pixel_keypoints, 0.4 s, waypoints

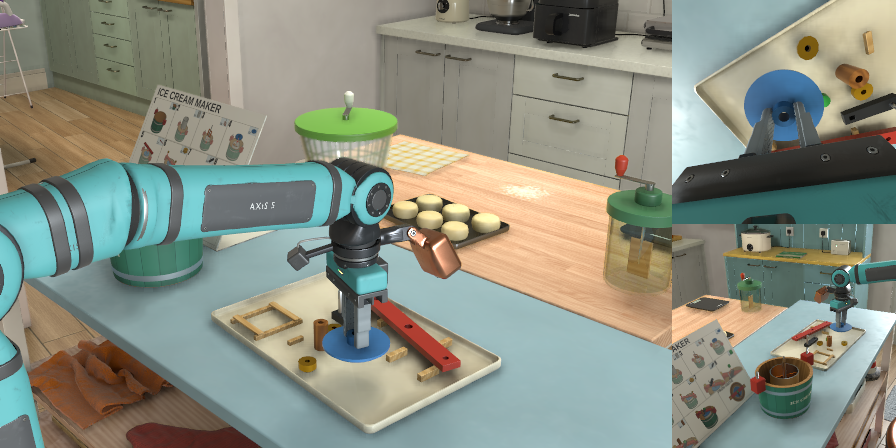R 30 162 1218, 1 93 38, -41 -34 85, 27. Camera 691, -1 -92 -38

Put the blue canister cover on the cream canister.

R458436544463549552458542533
